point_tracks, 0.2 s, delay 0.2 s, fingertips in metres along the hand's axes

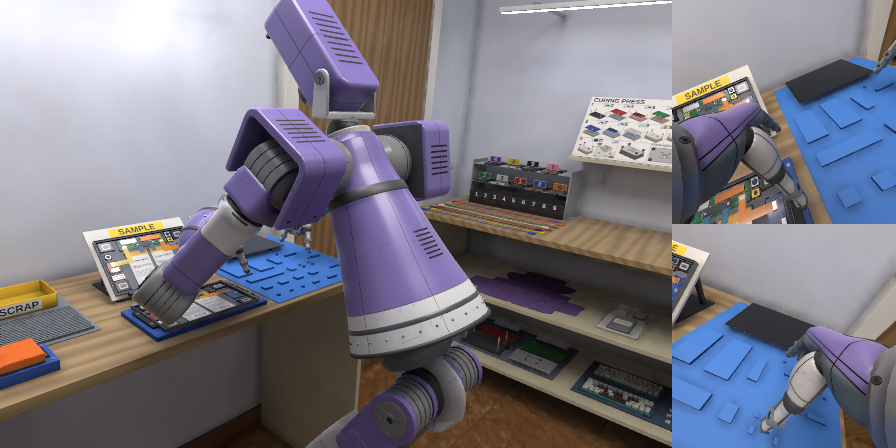R -130 56 1531, -26 96 1, -74 -21 64, 70, tips 15 -12 123, 16 101 125, 6 44 74, -10 41 66. L -273 104 1305, 13 89 44, 73 21 -65, 72, tips 15 12 123, 15 -105 124, 7 -43 74, -10 -40 66. Base. Camera 1316, 5 -97 -25
0: (303.4, 203.8, 1.530)
1: (303.4, 244.5, 1.503)
2: (283.5, 237.9, 1.560)
3 thumb: (0.015, -0.012, 0.123)
4 index: (0.016, 0.101, 0.125)
5 middle: (0.006, 0.044, 0.074)
6 ring: (-0.010, 0.041, 0.066)
10: (221.4, 221.8, 1.253)
11: (242.2, 267.0, 1.275)
12: (221.5, 257.9, 1.334)
13 thumb: (0.015, 0.012, 0.123)
14 index: (0.015, -0.105, 0.124)
15 middle: (0.007, -0.043, 0.074)
16 ring: (-0.010, -0.040, 0.066)
base: (0.000, 0.000, 0.000)

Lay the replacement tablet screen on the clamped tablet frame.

0: (302.7, 203.3, 1.536)
1: (301.9, 243.6, 1.511)
2: (283.7, 237.6, 1.563)
3 thumb: (0.015, -0.003, 0.124)
4 index: (0.015, 0.098, 0.125)
5 middle: (0.006, 0.044, 0.073)
10: (222.0, 221.4, 1.261)
11: (242.1, 266.0, 1.285)
12: (222.5, 257.4, 1.341)
13 thumb: (0.015, 0.007, 0.124)
14 index: (0.015, -0.101, 0.125)
16 ring: (-0.009, -0.041, 0.066)
